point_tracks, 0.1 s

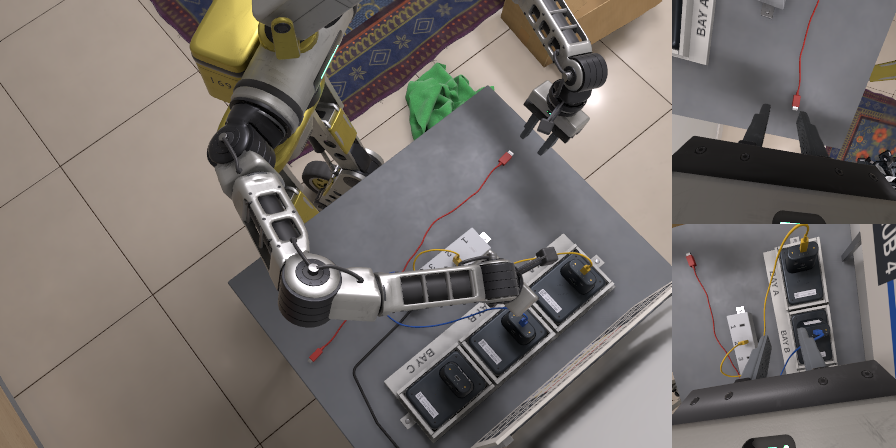R 315 109 1280, 34 10 93, 64 70 -31, 38. L 400 -167 1431, -17 47 86, -65 -71 26, 38. Base. Camera 1446, -5 -33 -94
0: (501.9, 281.8, 1.168)
1: (498.7, 271.7, 1.289)
2: (521.7, 295.2, 1.271)
10: (561.0, 102.8, 1.328)
11: (523.8, 130.0, 1.439)
12: (544.6, 149.6, 1.424)
base: (0.000, 0.000, 0.000)

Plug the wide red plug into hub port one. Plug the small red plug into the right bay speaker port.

0: (473.4, 283.1, 1.176)
1: (463.4, 281.2, 1.299)
2: (486.0, 304.4, 1.281)
10: (548.2, 110.9, 1.335)
11: (518.6, 132.4, 1.453)
12: (539.4, 151.6, 1.438)
